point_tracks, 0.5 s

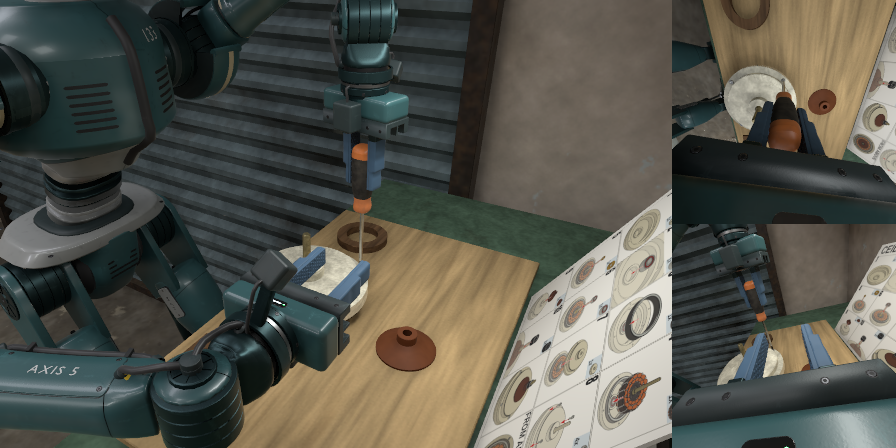R 2 46 522, 50 -42 75, 86 25 -44, 44. L 38 -67 689, 1 87 49, 72 33 -61, 29. Base. Camera 1318, 0 -87 -49
0: (269.4, 331.6, 0.432)
1: (311.9, 257.5, 0.536)
2: (363.5, 274.6, 0.508)
10: (364.1, 90.8, 0.630)
11: (375.4, 180.8, 0.674)
12: (349.4, 171.3, 0.703)
base: (0.000, 0.000, 0.000)

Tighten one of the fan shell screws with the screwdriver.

0: (269.1, 331.6, 0.432)
1: (311.7, 257.4, 0.536)
2: (363.3, 274.5, 0.508)
10: (363.9, 96.3, 0.634)
11: (364.1, 183.5, 0.684)
12: (359.6, 178.0, 0.701)
